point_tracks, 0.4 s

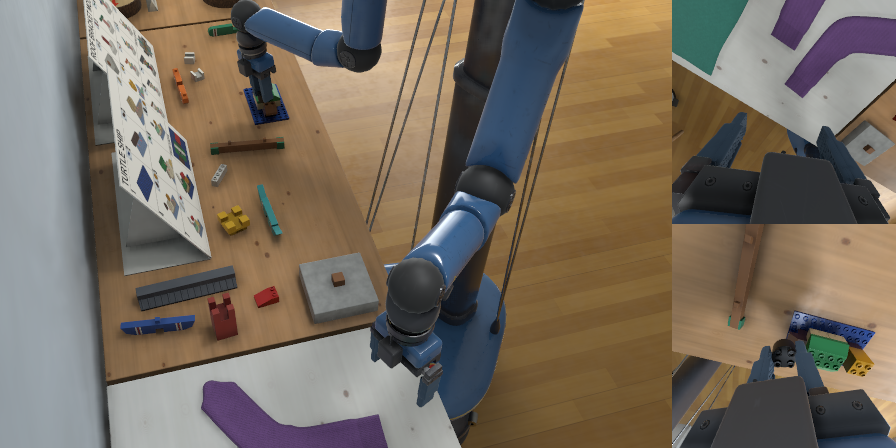R -190 -340 1899, 10 70 71, -65 -49 58, 30. L 104 236 1149, -2 69 73, -64 -57 52, 94. Base. Camera 1258, 2 -69 -73
0: (253.5, 52.3, 1.814)
1: (267.7, 96.0, 1.885)
2: (256.3, 88.4, 1.914)
10: (407.9, 328.8, 1.062)
11: (376.5, 349.3, 1.179)
12: (426.6, 398.2, 1.120)
base: (0.000, 0.000, 0.000)

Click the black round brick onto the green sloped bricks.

0: (261.5, 39.9, 1.863)
1: (266.1, 81.1, 1.944)
2: (262.5, 77.0, 1.956)
10: (407.8, 328.6, 1.062)
11: (376.5, 349.2, 1.179)
12: (426.5, 398.0, 1.120)
